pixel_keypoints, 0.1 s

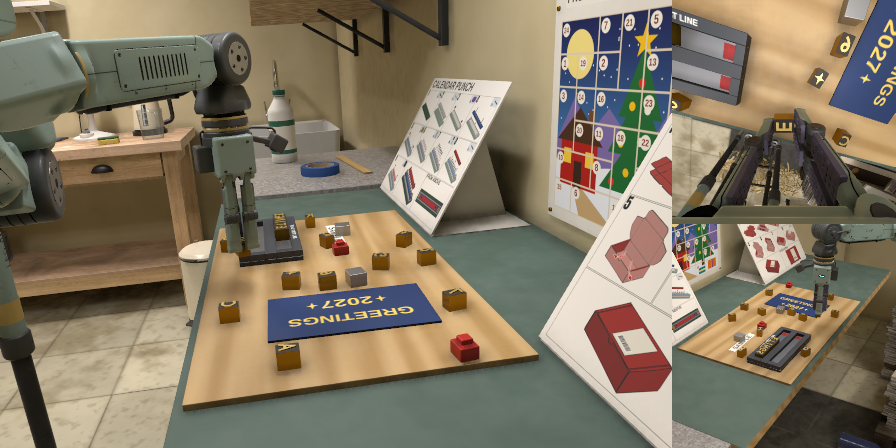R -141 16 798, 7 96 28, 41 23 -88, 25. Camera 1177, -7 -96 -28

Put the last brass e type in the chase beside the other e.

R408383551409495541424502557
